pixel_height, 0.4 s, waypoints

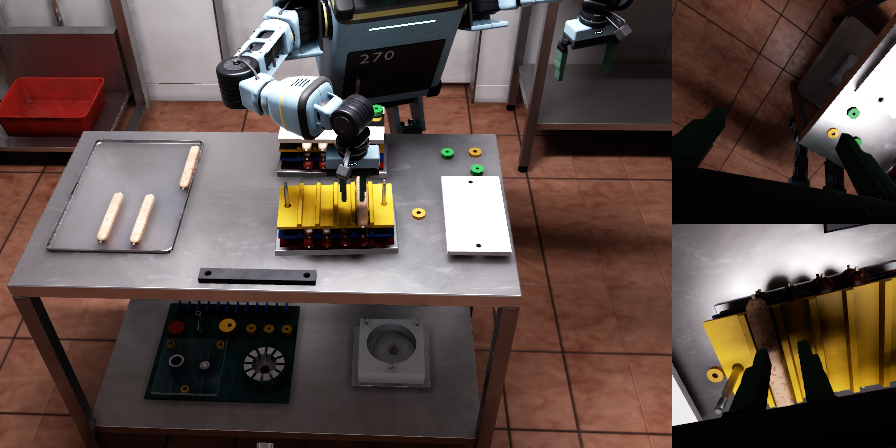R 4 1088 1242, -1 100 0, -100 -1 0, 28. L 535 937 1486, 0 100 -1, -96 0 -29, 110. Base. Camera 1228, -2 69 73, 100 3 0

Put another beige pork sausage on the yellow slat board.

R288170141501500500504 L581068292500500500500 B500500500
